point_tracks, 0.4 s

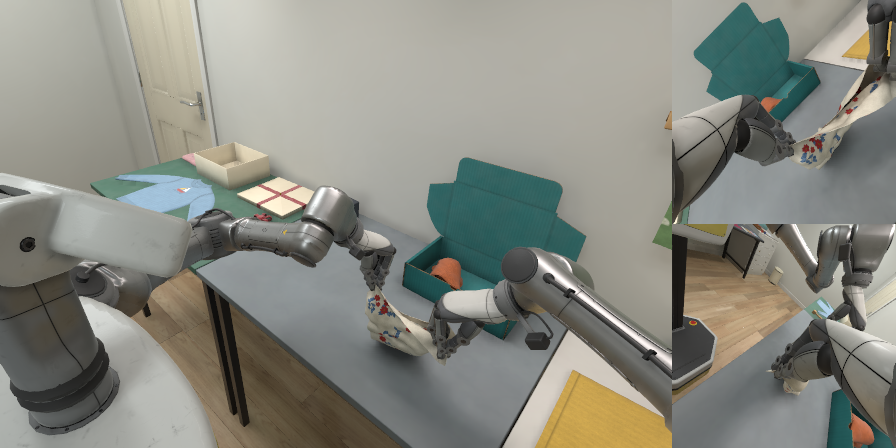R 200 227 701, -10 83 55, -88 -33 34, 0, tips 18 49 135, 27 55 136, 7 55 137, -12 47 129. L 84 130 842, -1 86 51, -84 27 -47, 0, tips 18 -47 134, 27 -53 135, 5 -46 132, -11 -51 131. Base. Camera 724, 1 -86 -51
0: (463.6, 300.7, 0.634)
1: (450.4, 350.5, 0.697)
2: (439.6, 345.7, 0.704)
3: (0.018, 0.049, 0.135)
4: (0.027, 0.055, 0.136)
5: (0.007, 0.055, 0.137)
6: (-0.012, 0.047, 0.129)
10: (377.2, 236.3, 0.781)
11: (369.9, 284.2, 0.838)
12: (377.1, 281.1, 0.847)
13: (0.018, -0.047, 0.134)
14: (0.027, -0.053, 0.135)
15: (0.005, -0.046, 0.132)
16: (-0.011, -0.051, 0.131)
base: (0.000, 0.000, 0.000)

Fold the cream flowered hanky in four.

0: (480.1, 263.8, 0.626)
1: (465.6, 315.7, 0.693)
2: (454.6, 311.4, 0.699)
3: (0.022, 0.083, 0.118)
4: (0.020, 0.035, 0.127)
5: (0.006, 0.043, 0.130)
10: (384.1, 209.7, 0.768)
11: (376.1, 260.3, 0.824)
12: (383.6, 257.3, 0.834)
13: (0.022, -0.077, 0.118)
14: (0.019, -0.034, 0.126)
15: (0.005, -0.043, 0.130)
16: (-0.011, -0.052, 0.131)
